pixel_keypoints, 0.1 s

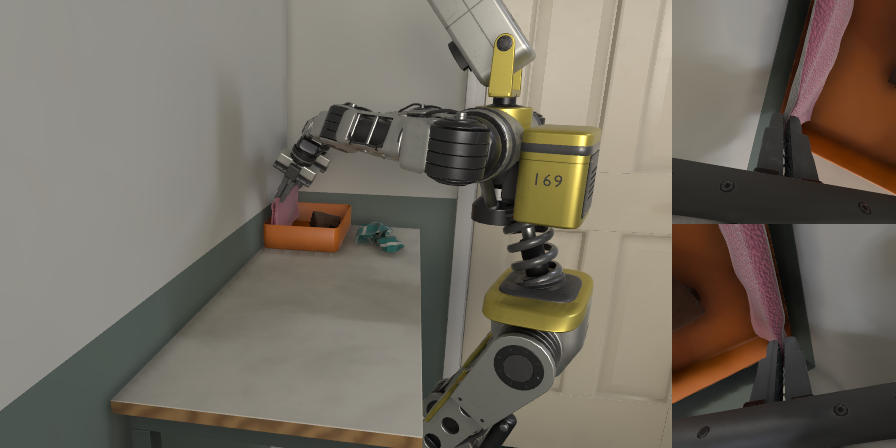R -116 -129 1552, -47 81 35, -87 -50 0, 4. L -152 -76 1360, -48 77 42, 86 52 4, 4. Base. Camera 1227, 2 -96 -26

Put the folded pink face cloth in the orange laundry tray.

R480400503467451504463449504 L465418504450474504445470505 B500500500
